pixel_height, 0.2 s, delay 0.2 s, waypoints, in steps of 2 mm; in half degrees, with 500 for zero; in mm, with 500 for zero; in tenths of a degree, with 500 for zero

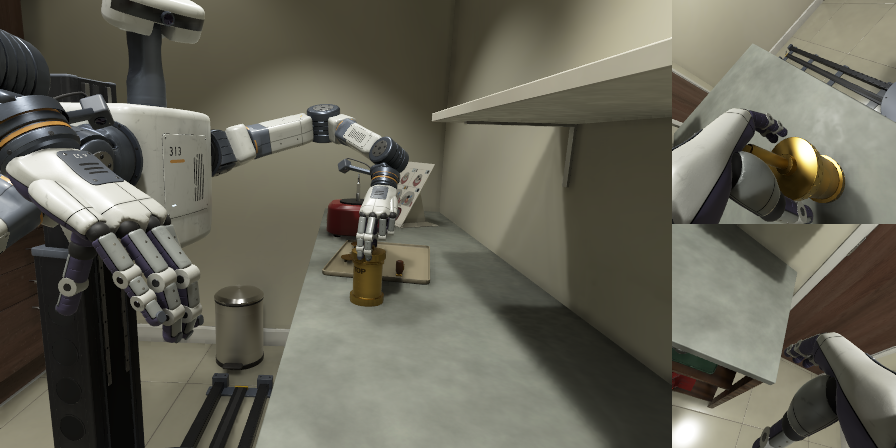R -175 147 346, 0 100 0, 98 0 -20, 96, tips 15 -12 123, 21 106 124, 4 106 125, -13 107 122, -28 104 102. L 80 226 905, 0 100 1, 27 -1 96, 86, tips 15 4 124, 24 -97 125, 6 -98 125, -10 -41 65, -22 -38 59. Base. Camera 1147, 1 19 98, 100 -3 0

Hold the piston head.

R127308500 L368246461499434499501t500501500m500500500r500499500l500499501 B500500499
